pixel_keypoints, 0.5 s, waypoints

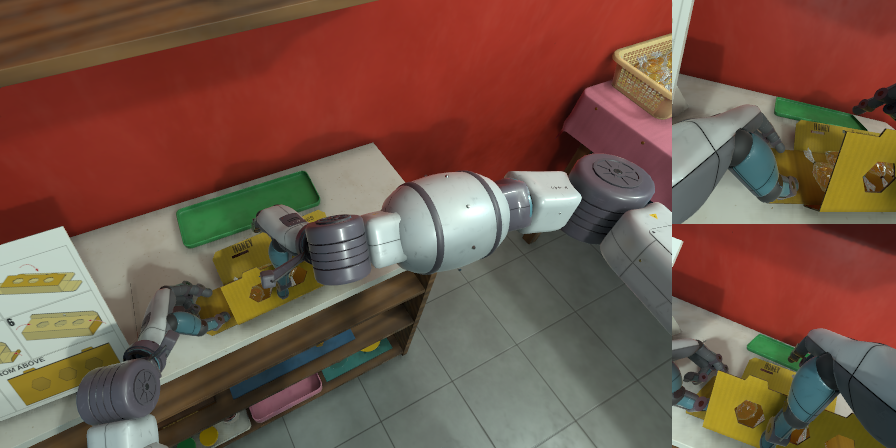R -126 63 783, -29 53 80, -42 -82 40, 85, tips 21 -14 152, 21 129 153, 9 54 93. L -248 163 827, 57 4 82, 63 63 -46, 29, tips 23 -24 153, 22 -92 155, 9 -54 93. Base. Camera 782, -1 -59 -81

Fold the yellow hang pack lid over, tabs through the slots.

R432482540437559550429491546t500501500i500500500m500500500 L325636519383634521374615513t487496498i499505500m500500501 B500500500
